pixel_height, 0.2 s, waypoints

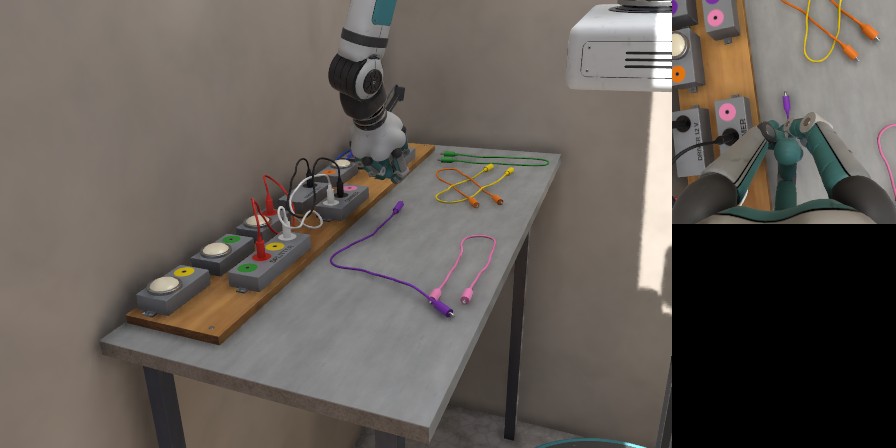R 83 380 1159, 24 84 50, 8 49 -87, 23, tips 0 21 115, -5 3 132, 8 12 146, 15 -17 86, -14 -5 146. Base. Camera 473, -2 38 92, 100 5 0

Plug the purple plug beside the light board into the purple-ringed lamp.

R391180078512488485499t500501499i491501490m500500500r497501507l500500500
